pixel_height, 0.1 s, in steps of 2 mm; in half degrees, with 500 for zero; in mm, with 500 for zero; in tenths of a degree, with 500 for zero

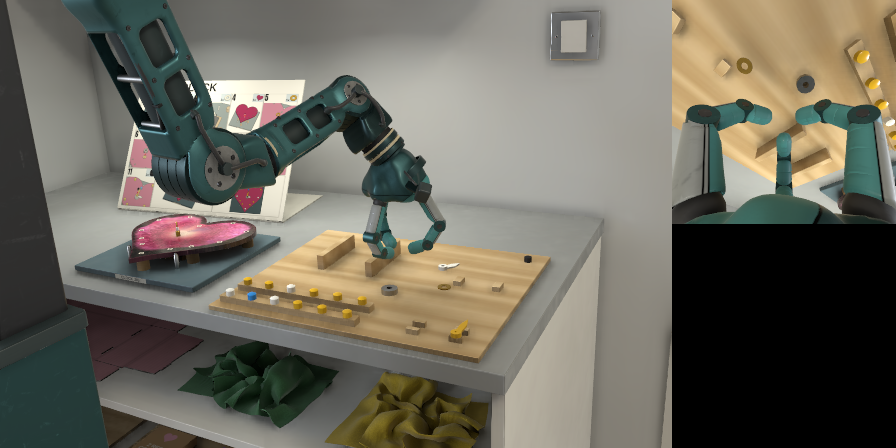R 68 399 1031, -1 100 0, -99 -1 16, 30, tips 0 -24 136, 20 12 136, -20 12 136. Base. Camera 1314, -2 32 95, 100 7 0

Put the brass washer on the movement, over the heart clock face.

R414260453499508499501t500500500i500500500m500500500 B500500500
